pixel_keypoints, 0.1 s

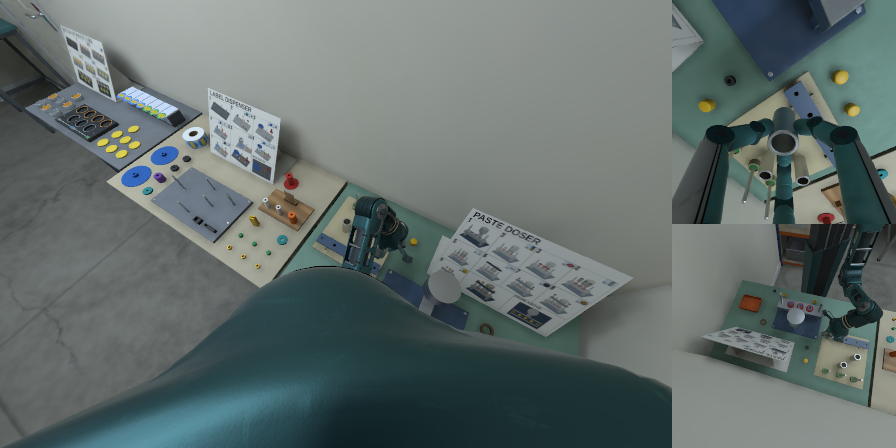R 159 82 760, 0 48 88, -100 -8 5, 28, tips 0 -23 152, 19 11 152, -20 12 152. Base. Camera 842, 0 -49 -87

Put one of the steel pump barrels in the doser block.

R563526433560550442549549441t500520490i477487486m524486486 B500500500
